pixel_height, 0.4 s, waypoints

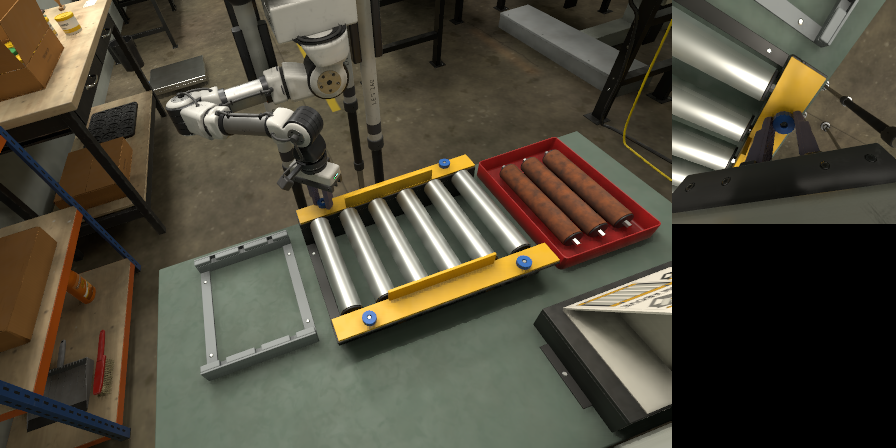R -130 656 630, 0 100 0, -87 0 50, 27. Base. Camera 768, -11 76 64, 99 15 0

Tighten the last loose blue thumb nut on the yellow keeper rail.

R322200113501615499488 B500500500
